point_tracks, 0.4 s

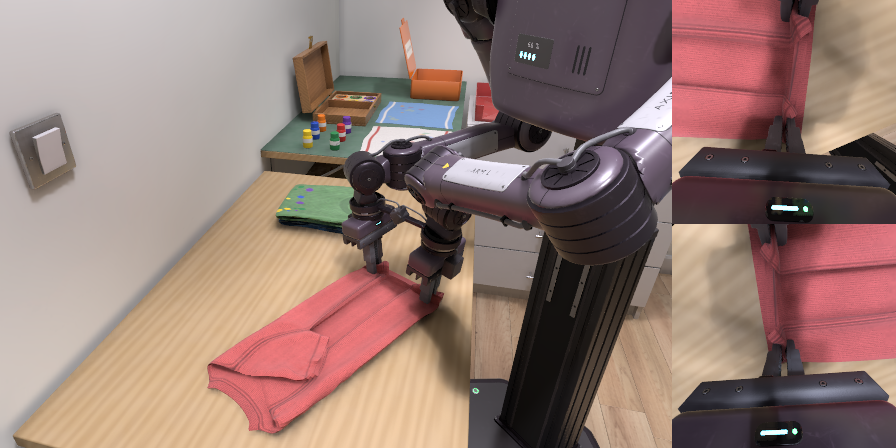R 79 86 993, 13 88 46, -70 41 -58, 7. L 175 133 910, -4 80 60, 70 -41 58, 6. Base. Camera 595, -1 -86 -51
0: (367.6, 213.1, 0.938)
1: (377.6, 261.6, 1.001)
2: (369.0, 267.6, 0.985)
10: (437.8, 244.6, 0.837)
11: (431.0, 289.9, 0.917)
12: (423.0, 296.5, 0.903)
base: (0.000, 0.000, 0.000)

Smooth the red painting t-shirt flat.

0: (367.4, 211.2, 0.939)
1: (380.5, 257.7, 1.007)
2: (365.4, 268.1, 0.980)
10: (438.1, 243.2, 0.836)
11: (434.2, 286.2, 0.922)
12: (420.1, 298.0, 0.895)
base: (0.000, 0.000, 0.001)
